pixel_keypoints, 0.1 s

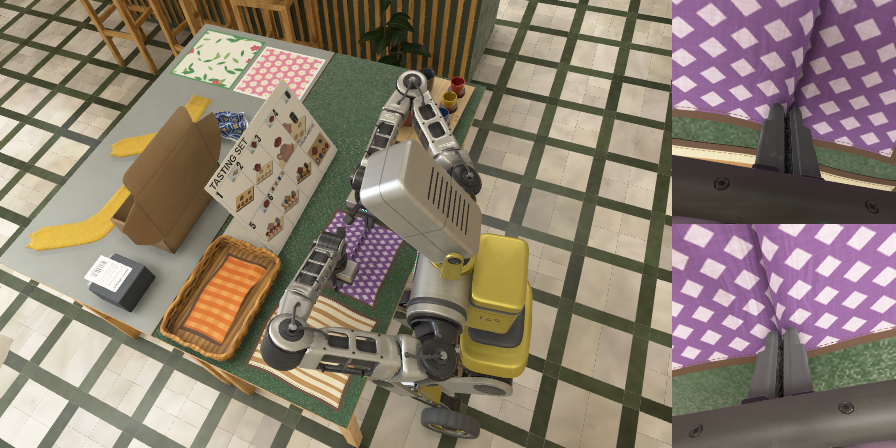R 97 -2 1368, 9 52 85, -90 -33 29, 3. L 7 160 1280, 9 52 85, 90 33 -29, 3. Base. Camera 1186, -10 -52 -85

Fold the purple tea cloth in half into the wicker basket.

R530460495534496497529494495 L496554494503586495499582493 B500500500
